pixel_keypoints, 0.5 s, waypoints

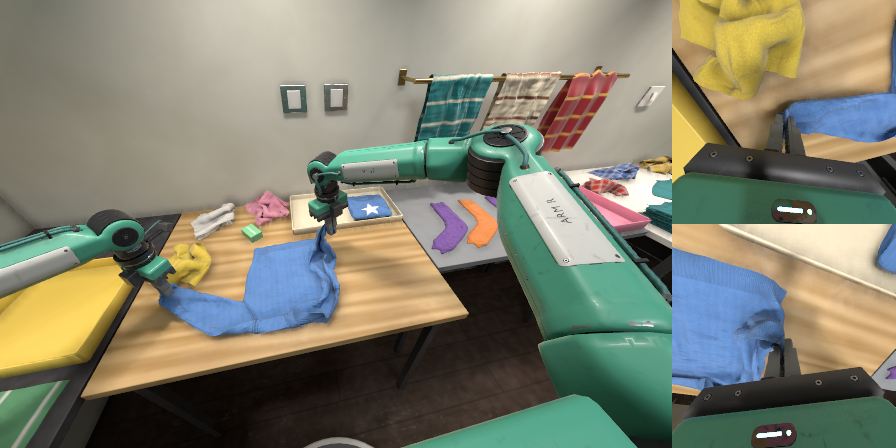R -14 20 709, 8 79 61, 77 -44 46, 3. L -444 174 585, 0 78 63, 94 21 -26, 5. Base. Head -12 38. Camera 1341, 0 -78 -62

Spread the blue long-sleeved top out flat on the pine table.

R515459492511511488515503503 L305552501333599502328596499 B500501500
